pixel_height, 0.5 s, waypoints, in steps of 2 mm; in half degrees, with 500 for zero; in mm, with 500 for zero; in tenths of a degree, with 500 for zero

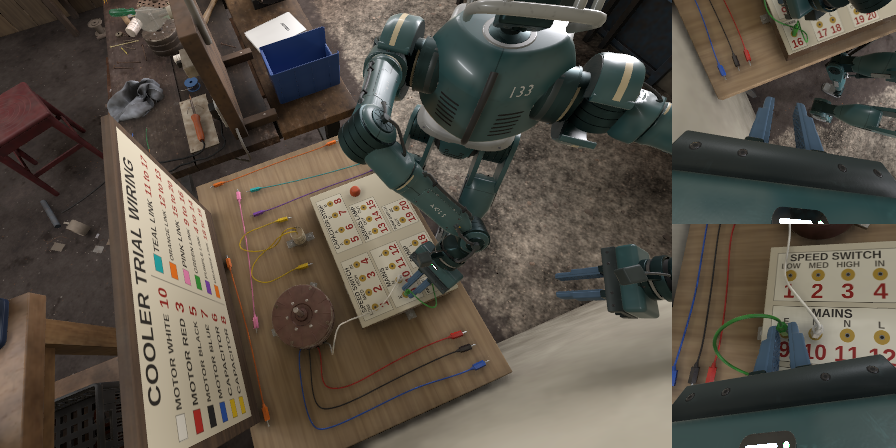R 125 766 159, -53 76 -38, -59 0 81, 12. L 395 618 131, -51 85 12, 22 0 97, 25. Base. Camera 1598, -7 91 41, 100 8 0

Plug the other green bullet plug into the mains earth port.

R409290409501499499488 L564285490 B500500500
